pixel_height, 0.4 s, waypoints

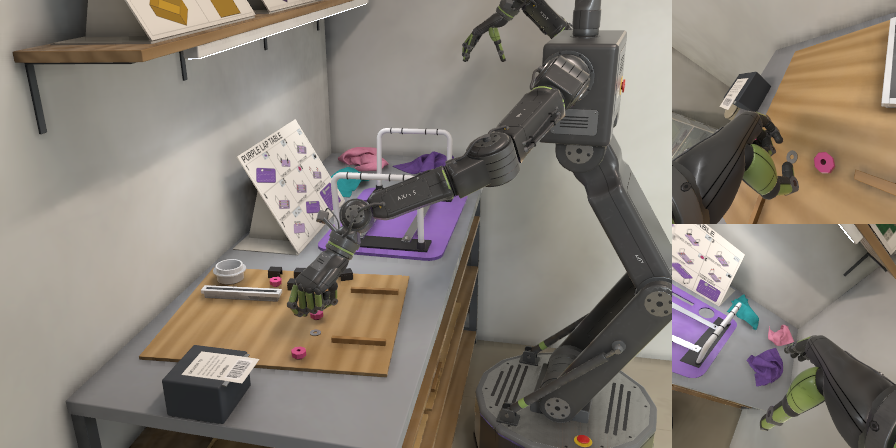R 447 332 2208, 1 100 0, -90 1 43, 96, tips 15 -12 123, 21 106 124, 4 106 125, -13 107 122, -28 104 102. L -77 695 1268, -1 100 1, 82 0 57, 19, tips 17 -23 106, 17 -71 108, 7 -44 74, -10 -40 66, -21 -39 60. Base. Camera 742, -2 36 93, 100 5 0

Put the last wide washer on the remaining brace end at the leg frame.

R483057411t500500500i500500500r500500500 L314325027498503500501t500500500i500500500m500500499r500500500l500500500 B500500500
